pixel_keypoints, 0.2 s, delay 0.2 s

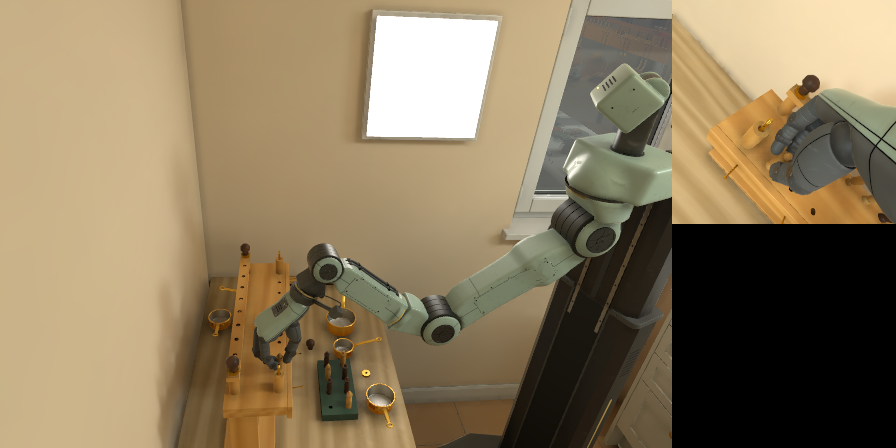R -130 314 1136, 1 85 53, -94 20 -29, 9, tips 20 42 148, 31 69 149, 8 71 150, -14 51 67. Base. Camera 1147, 5 -86 -51

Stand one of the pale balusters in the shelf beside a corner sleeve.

R437637492451691495436698494t500497499i500503500m500502500r500500500
